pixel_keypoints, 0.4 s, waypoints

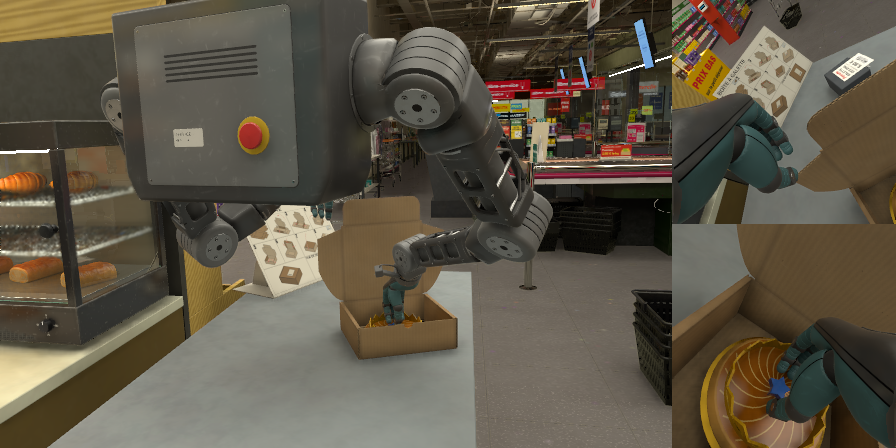R 144 241 1380, 3 99 17, -19 -16 97, 35, tips 15 21 125, 21 71 125, 4 72 126, -13 71 122. L -22 -26 1405, 3 98 17, 19 16 -97, 17, tips 15 -31 124, 21 -63 125, 4 -63 125, -13 -63 122. Base. Camera 1344, -4 -98 -17

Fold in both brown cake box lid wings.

R561523492565599494560591489t500502500i499498500m500498500r500499500 L489415501493489496489485506t500507500i500493500m500493500r500492500 B500500500
